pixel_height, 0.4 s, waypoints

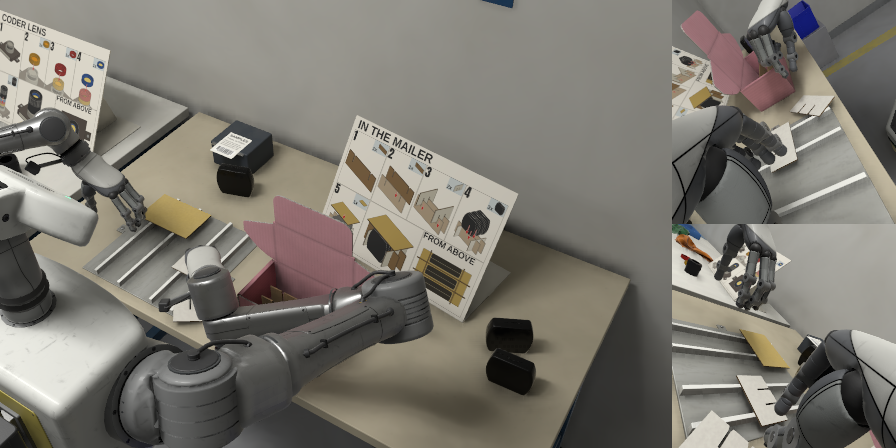R -296 1149 1051, -14 94 32, -20 -35 92, 5, tips 16 35 135, 17 65 135, 7 47 80, -11 43 71. L -503 1121 1223, 1 100 0, -92 1 38, 97, tips 9 6 134, 25 -107 135, 7 -108 135, -11 -108 131. Base. Camera 1257, -1 68 73, 100 1 0

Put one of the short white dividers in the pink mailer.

R191293059471518505499t500500500i500500500m500500500r500500500 L111216136500500501501t499499500i500500500m500500500r500500500 B500500500
